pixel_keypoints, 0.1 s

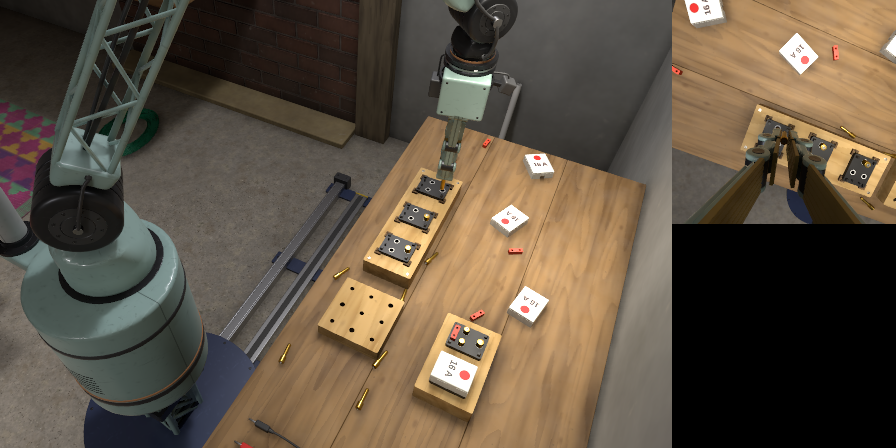R 227 -117 1117, -2 67 74, -25 72 -65, 10. Base. Camera 886, 0 -66 -75

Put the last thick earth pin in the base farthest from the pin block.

R619345511611409508609419515 B500500500
